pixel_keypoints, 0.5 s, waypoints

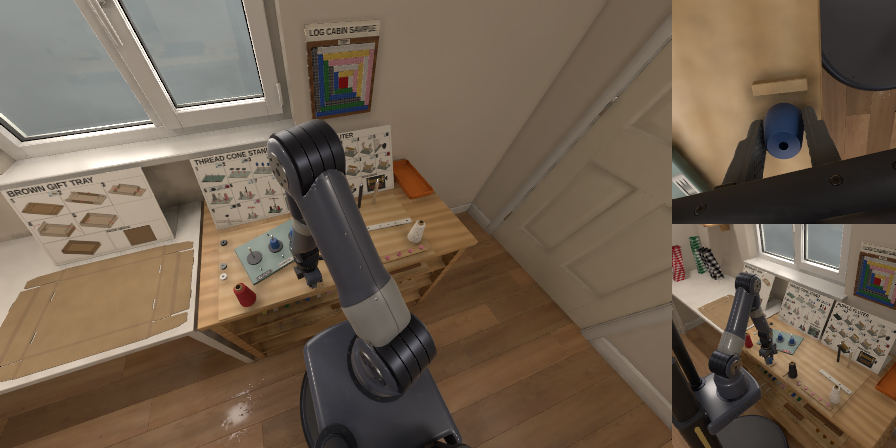R -90 202 807, 0 62 78, 47 69 -54, 34. Base. Camera 1533, 0 -63 -78

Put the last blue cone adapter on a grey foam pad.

R449532455452553458457568464 B500500500
